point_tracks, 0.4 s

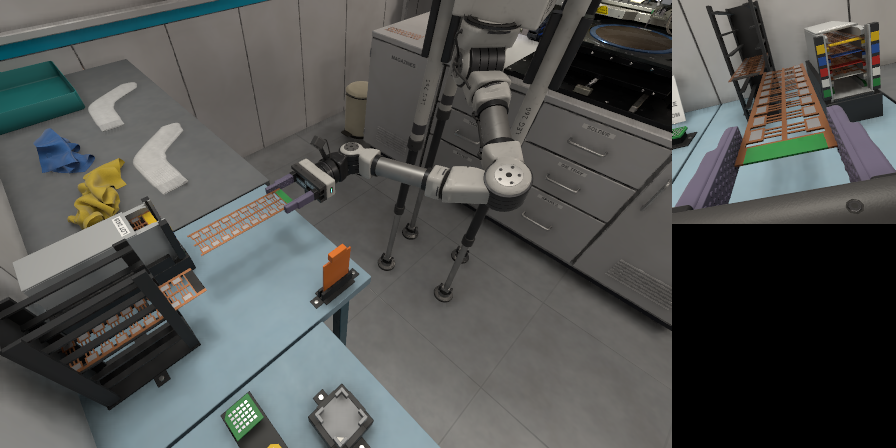R -128 -58 748, -76 50 -42, -65 -56 51, 65. Base. Camera 1519, 1 -67 -74
0: (319.8, 174.8, 0.799)
1: (290.0, 207.7, 0.726)
2: (268.7, 188.0, 0.769)
base: (0.000, 0.000, 0.000)

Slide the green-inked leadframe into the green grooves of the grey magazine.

0: (302.9, 179.4, 0.875)
1: (271.0, 207.3, 0.807)
2: (256.3, 191.0, 0.847)
